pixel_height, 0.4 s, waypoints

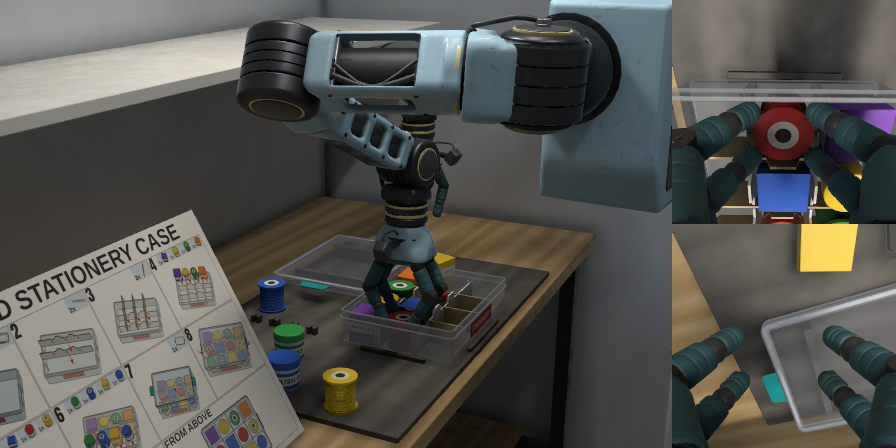R 138 470 1571, 0 100 0, -70 0 -71, 52, tips 19 -34 131, 19 34 131, -19 34 131, -19 -34 131. L 91 517 1228, -2 100 -4, -88 0 47, 30, tips 19 22 131, 19 -24 131, -19 -24 131, -19 23 131. Base. Camera 580, 0 30 95, 100 1 0

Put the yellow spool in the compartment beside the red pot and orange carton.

R415211110500500500501t500500500i500500500m500500500r500500500 L391297099501490500506t500503500i500497500m500498500r500502500 B500500500
